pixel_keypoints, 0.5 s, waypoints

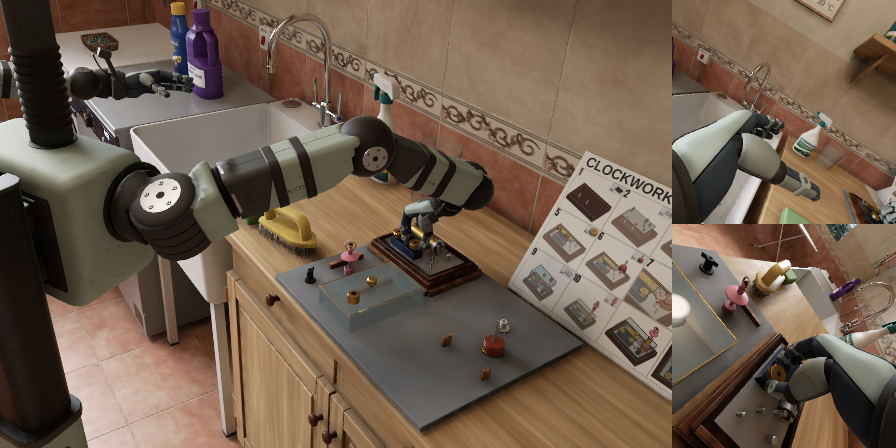R 159 38 1300, -3 86 51, -61 -42 67, 18, tips 13 23 104, 20 54 105, 5 54 105, -8 34 52. L -356 -307 1461, 93 32 -19, -33 47 -82, 81, tips 13 10 103, 18 -89 104, 3 -89 105, -11 -90 102. Base. Camera 761, 3 -86 -51

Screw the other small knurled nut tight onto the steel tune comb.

R584448500579532502577523498t501513497i499494498m500493498r500500497 L296274500330306500354286500 B500500500
